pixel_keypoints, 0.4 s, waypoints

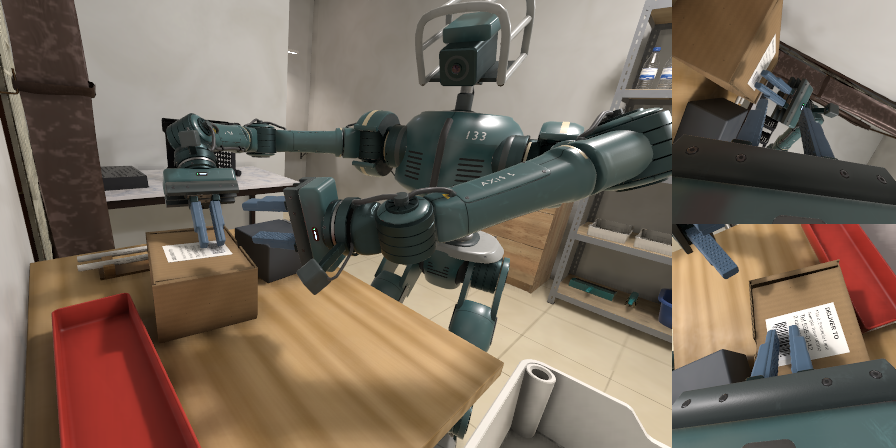R -198 22 512, 32 88 -34, -84 10 -53, 14. L -108 -3 446, -89 -4 46, -17 -90 -41, 40. Base. Camera 296, 8 -95 -31

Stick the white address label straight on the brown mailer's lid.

R363424499391515505362520494 L499491488414445479429523499 B500500500
